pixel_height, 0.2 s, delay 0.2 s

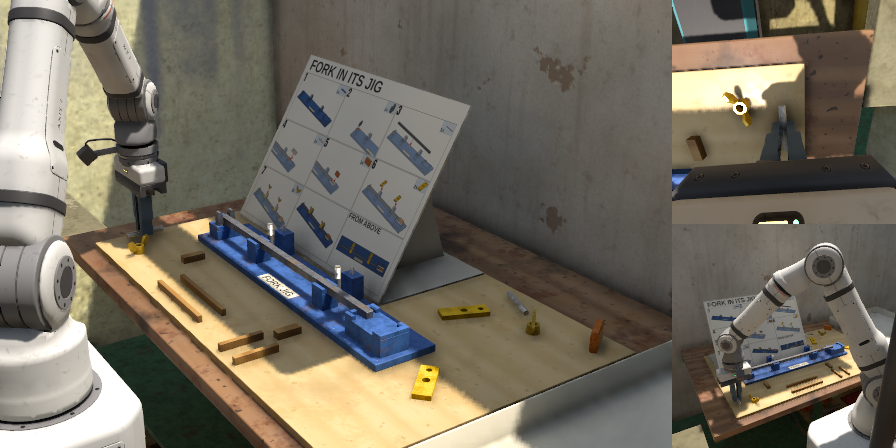R -335 600 1501, 0 100 -1, -56 1 83, 8. Base. Camera 632, 0 37 93, 100 0 0

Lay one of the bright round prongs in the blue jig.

R159205086500483500492 B500500500
